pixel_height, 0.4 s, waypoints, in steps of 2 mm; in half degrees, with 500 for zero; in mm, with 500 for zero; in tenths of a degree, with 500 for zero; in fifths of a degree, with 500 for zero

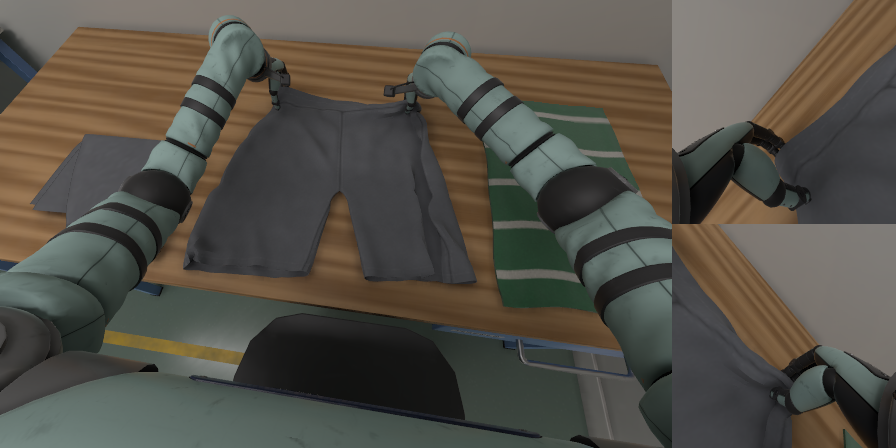R 160 473 516, 0 100 0, 9 0 100, 0, tips 15 36 103, 18 49 105, 4 48 105. L -145 466 559, 0 100 0, -19 0 -98, 50, tips 13 -8 105, 18 -71 105, 3 -71 105. Base. Head 8 55. Camera 1301, -2 91 42, 100 2 0

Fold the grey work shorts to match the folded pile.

R408108414t502525486i499481491m500491496 L279084437500506500504t500501500i500499500m500498500 B500500500
